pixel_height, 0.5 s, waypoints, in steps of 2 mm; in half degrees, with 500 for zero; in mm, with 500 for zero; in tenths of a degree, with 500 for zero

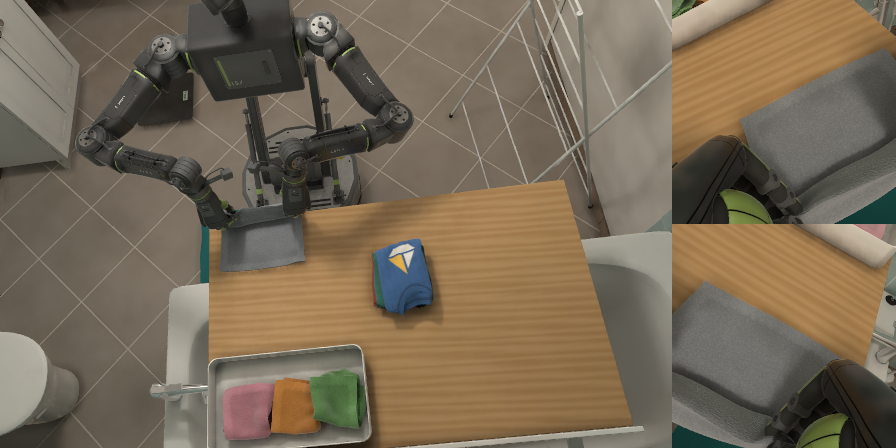R -443 1334 582, 19 92 34, 11 32 -94, 0, tips 14 37 125, 22 51 126, 2 50 125, -13 47 122, -27 49 109. L -286 1332 605, -27 92 29, -10 -33 94, 0, tips 15 -36 125, 21 -50 126, 2 -50 125, -12 -47 122, -28 -49 109. Base. Camera 2248, -10 92 38, 99 11 0

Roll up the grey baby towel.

R232222459527500504501t507540479i496476487m503489493r500501500l499500500 L287212459527500502500t505459477i497523488m503510495l500500500 B500500500
